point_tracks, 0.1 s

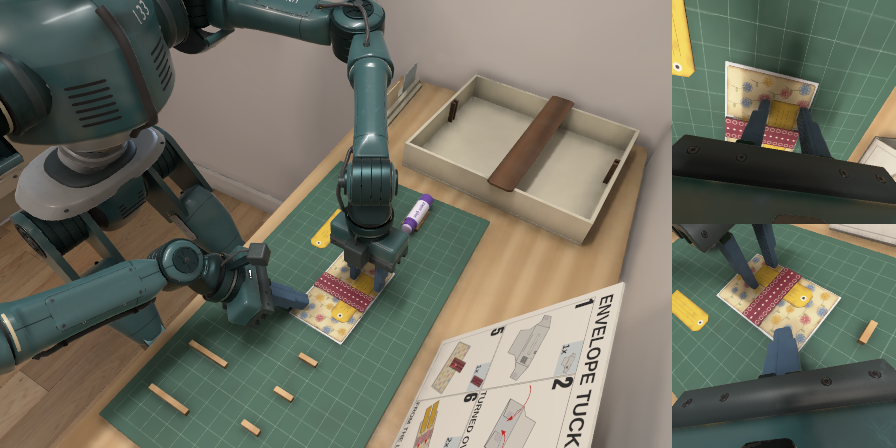R -58 121 755, 74 32 59, 24 70 -68, 0. L 51 88 787, 3 69 73, 82 40 -41, 36. Base. Camera 665, 0 -67 -74
0: (231.9, 280.7, 0.685)
1: (297.1, 294.6, 0.762)
2: (299.5, 304.8, 0.749)
10: (368.1, 226.5, 0.700)
11: (380.9, 284.0, 0.776)
12: (352.1, 268.9, 0.799)
base: (0.000, 0.000, 0.000)

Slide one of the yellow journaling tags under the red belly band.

0: (232.2, 281.6, 0.687)
1: (296.9, 295.6, 0.764)
2: (299.2, 305.9, 0.750)
10: (368.1, 226.7, 0.700)
11: (380.9, 284.2, 0.776)
12: (352.2, 269.1, 0.799)
